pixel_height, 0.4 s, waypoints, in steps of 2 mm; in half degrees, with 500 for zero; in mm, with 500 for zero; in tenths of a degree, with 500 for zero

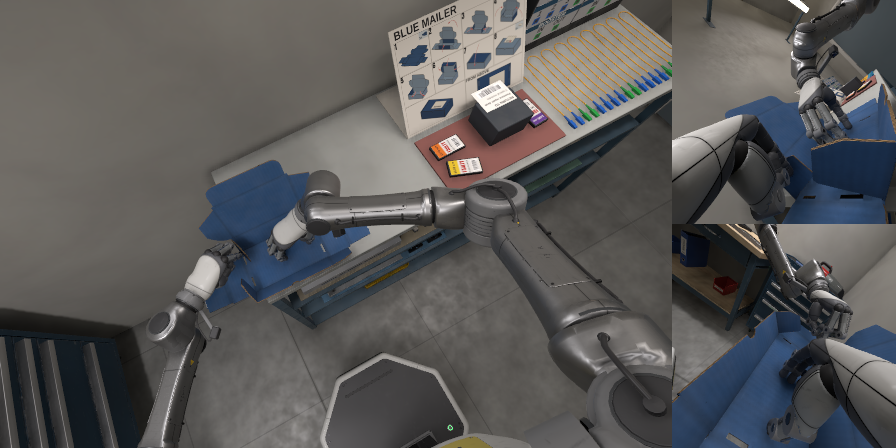R -168 888 279, -1 100 0, -89 -1 -45, 60, tips 12 13 134, 25 89 135, 6 89 135, -11 89 131. L -314 854 254, 26 75 62, -34 67 -66, 0, tips 22 -48 87, 19 -50 134, 6 -47 80, -11 -43 71. Base. Camera 1786, -6 93 36, 100 7 0

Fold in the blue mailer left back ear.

R297248446500500500500t500501500i500500500m500501501r500500500 L249247458498492510500t500499500i500499500m500500500r500500500 B500500500
